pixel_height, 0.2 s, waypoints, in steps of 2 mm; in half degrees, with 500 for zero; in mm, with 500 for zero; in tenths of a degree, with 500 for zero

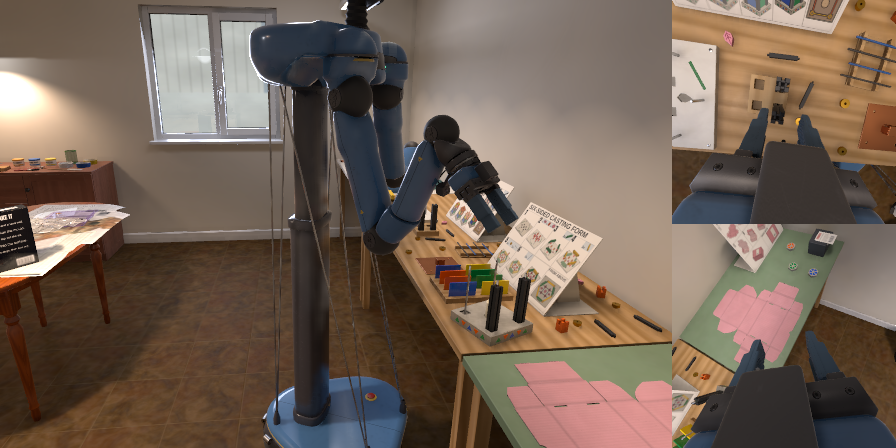R 330 265 831, 47 71 -53, -75 0 -66, 60. L 426 514 2022, 34 94 1, 5 -1 -100, 44. Base. Camera 1523, 0 31 95, 100 -1 0

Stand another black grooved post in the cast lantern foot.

R500220628 L423198491501498500500 B499500500
